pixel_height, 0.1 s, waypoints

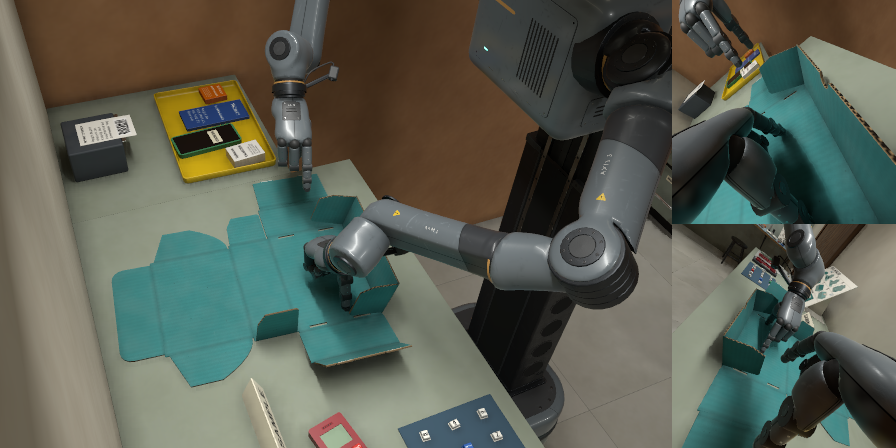R -27 869 1031, 1 99 -11, 9 -11 -99, 66, tips 17 -10 123, 28 100 125, 6 43 75, -13 40 67. L 39 966 831, -1 100 0, 46 1 -89, 72, tips 17 14 121, 29 -105 124, 6 -44 75, -13 -40 67. Base. Camera 979, 4 70 71, 100 -5 0

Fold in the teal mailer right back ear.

R272178096500524503474t500515503i499488501m500500498r500500499 L329284000499499499485t501488503i500499500m500500501r500500500 B500500500
